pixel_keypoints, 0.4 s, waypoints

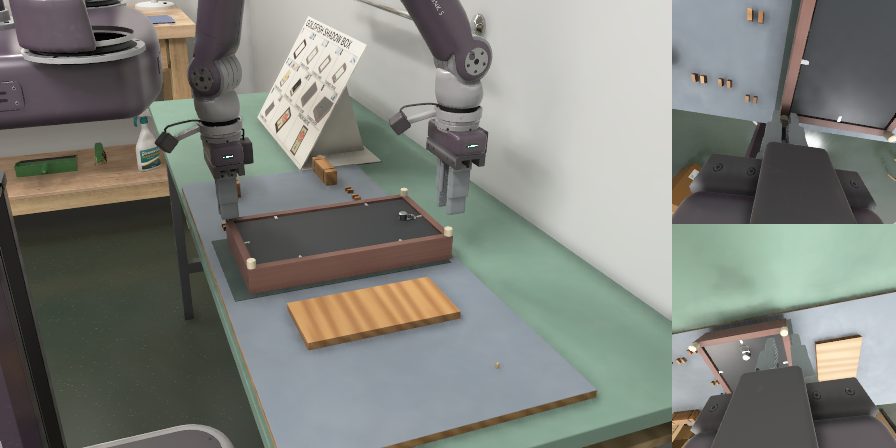R 178 -34 1016, 0 90 44, 33 41 -85, 22. L -178 -25 1080, 2 90 44, 33 41 -85, 12. Base. Camera 524, 0 -90 -44

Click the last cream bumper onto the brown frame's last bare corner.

R619355500 L385382505394489507391479502 B500500500
